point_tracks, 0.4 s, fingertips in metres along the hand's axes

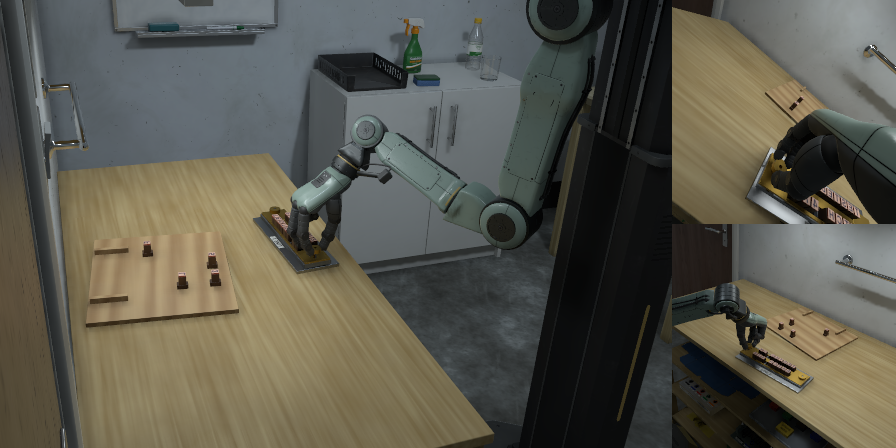R -44 44 1570, -6 90 42, -90 14 -41, 15, tips 19 38 149, 32 73 150, 8 71 150, -13 51 68. Base. Camera 774, 4 -90 -43
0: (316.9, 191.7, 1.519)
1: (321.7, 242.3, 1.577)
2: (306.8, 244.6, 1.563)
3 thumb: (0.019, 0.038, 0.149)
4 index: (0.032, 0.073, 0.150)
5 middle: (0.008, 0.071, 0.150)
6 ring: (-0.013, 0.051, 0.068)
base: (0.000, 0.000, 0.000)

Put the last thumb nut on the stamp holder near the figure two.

0: (316.7, 191.2, 1.518)
1: (318.4, 242.3, 1.573)
2: (309.7, 243.6, 1.565)
3 thumb: (0.022, 0.058, 0.142)
4 index: (0.029, 0.060, 0.146)
5 middle: (0.008, 0.063, 0.146)
